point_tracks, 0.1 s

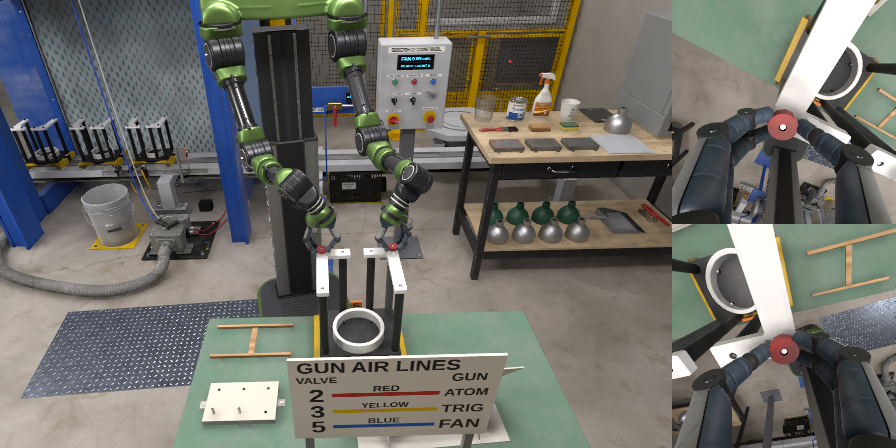R -46 76 1449, 0 82 57, -99 -6 9, 23, tips 0 -22 144, 12 18 146, -12 18 146. L 179 68 1455, 3 82 57, -92 25 -31, 23, tips 0 21 145, 12 -19 146, -12 -19 146. Base. Camera 1221, -2 -83 -56
0: (319.8, 215.4, 1.381)
1: (327.3, 247.4, 1.448)
2: (313.8, 246.6, 1.451)
3: (0.000, -0.022, 0.144)
4: (0.012, 0.018, 0.146)
5: (-0.012, 0.018, 0.146)
10: (393.2, 212.8, 1.387)
11: (385.6, 246.3, 1.448)
12: (397.4, 242.8, 1.462)
13: (0.000, 0.021, 0.145)
14: (0.012, -0.019, 0.146)
15: (-0.012, -0.019, 0.146)
base: (0.000, 0.000, 0.000)

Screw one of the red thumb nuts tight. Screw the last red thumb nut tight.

0: (319.3, 215.3, 1.381)
1: (324.0, 248.8, 1.441)
2: (317.4, 245.3, 1.457)
3: (0.000, -0.009, 0.140)
4: (0.012, 0.009, 0.142)
5: (-0.012, 0.008, 0.143)
10: (393.4, 212.5, 1.387)
11: (386.9, 243.8, 1.457)
12: (395.7, 244.8, 1.452)
13: (0.000, 0.007, 0.140)
14: (0.012, -0.008, 0.143)
15: (-0.012, -0.009, 0.143)
